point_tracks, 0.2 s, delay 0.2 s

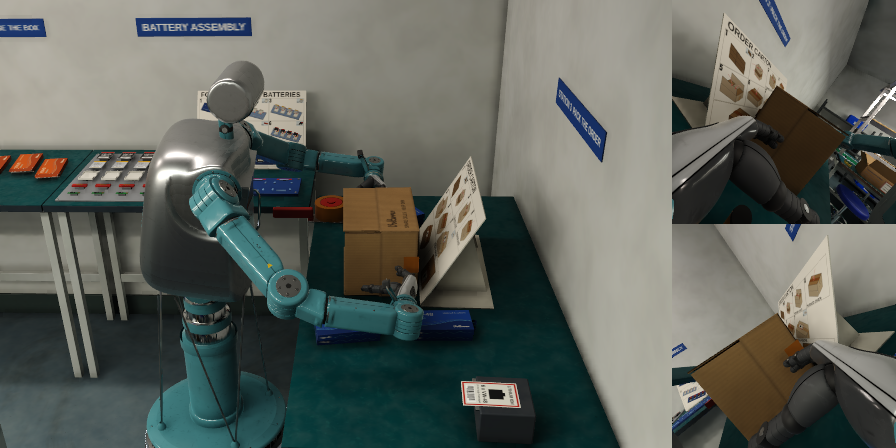R 120 141 1882, -61 -16 77, 77 -35 54, 96, tips 16 -12 123, 22 104 125, 4 107 125. L 80 -74 2292, -63 51 -58, -75 -23 62, 96, tips 16 12 123, 21 -106 124, 4 -107 125. Base. Camera 1066, -1 -90 -45
0: (415.0, 289.1, 1.789)
1: (365.2, 287.4, 1.851)
2: (398.6, 269.7, 1.913)
3: (0.016, -0.012, 0.123)
4: (0.022, 0.104, 0.125)
5: (0.004, 0.107, 0.125)
10: (383.6, 180.7, 2.361)
11: (346.5, 195.4, 2.327)
12: (375.4, 203.2, 2.256)
13: (0.016, 0.012, 0.123)
14: (0.021, -0.106, 0.124)
15: (0.004, -0.107, 0.125)
base: (0.000, 0.000, 0.000)

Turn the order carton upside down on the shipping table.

0: (414.9, 289.1, 1.789)
1: (365.2, 287.4, 1.851)
2: (398.6, 269.7, 1.913)
3: (0.015, -0.012, 0.123)
4: (0.022, 0.107, 0.124)
5: (0.005, 0.107, 0.125)
10: (398.1, 187.1, 2.339)
11: (360.9, 202.3, 2.305)
12: (390.7, 210.3, 2.233)
